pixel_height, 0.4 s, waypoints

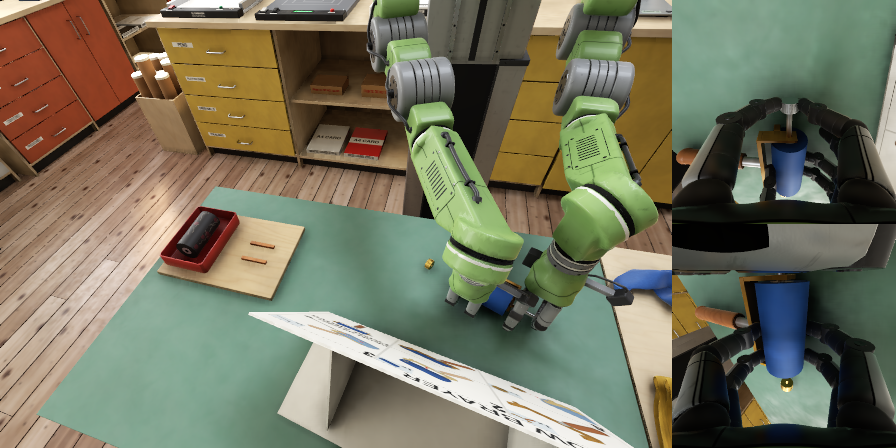R 221 571 352, 26 90 35, -58 43 -69, 43, tips 18 -29 146, 18 29 146, -18 29 146, -18 -29 146. L 303 570 297, -2 100 1, -65 0 -76, 15, tips 18 21 146, 18 -9 146, -18 -64 146, -18 53 146. Base. Camera 603, -6 73 68, 100 8 0

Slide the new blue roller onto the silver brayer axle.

R474284031500500500485t500530488i500458480m500459482r500541481 L524305034500500501486t500477491i500533480m500500500r500500500 B500500500
